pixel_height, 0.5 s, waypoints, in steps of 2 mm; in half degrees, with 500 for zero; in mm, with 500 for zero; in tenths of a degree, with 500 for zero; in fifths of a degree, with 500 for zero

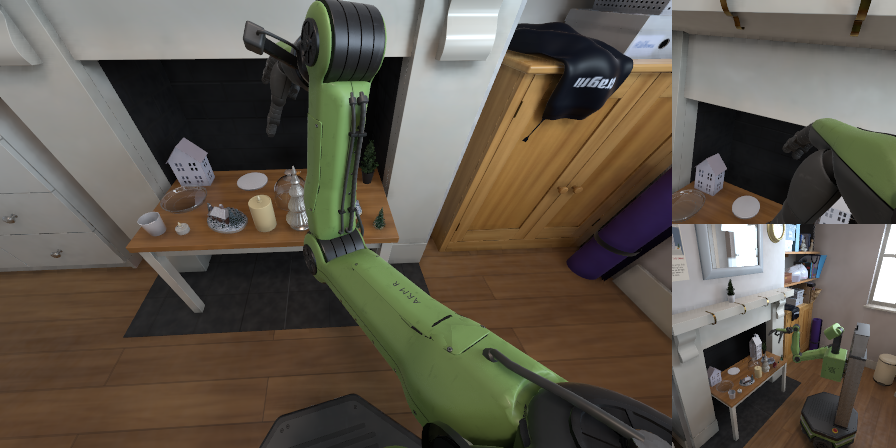R -116 147 455, -51 80 32, -10 -42 90, 96, tips 15 -12 123, 24 105 124, 6 106 125, -10 40 66. Base. Head -14 45. Camera 559, 0 70 71, 100 0 0

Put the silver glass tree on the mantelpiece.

R274108199495503501484t500512501i500485501m500488500r500500500 B500500500 E500500
